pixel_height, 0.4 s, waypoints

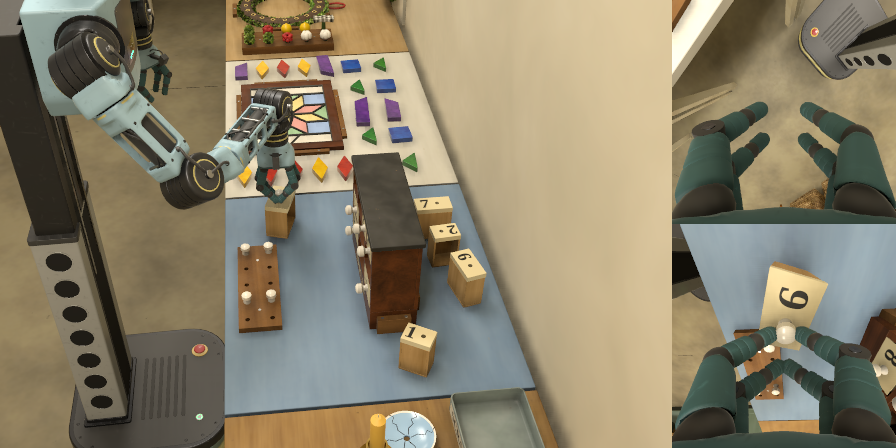R -135 1092 1416, 1 99 -15, 100 0 8, 14, tips 19 -13 129, 19 17 130, -19 5 127, -19 -6 127. L -497 1080 1855, 8 99 -6, -62 0 -78, 30, tips 19 23 131, 19 -23 131, -19 -23 131, -19 23 131. Base. Camera 1215, 0 64 77, 100 0 0

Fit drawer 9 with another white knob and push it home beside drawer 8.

R277188139499500500487t499520490i500468483m500481488r500520487 L152091135500500500501t500500500i500500500m500500500r500500500 B500500500
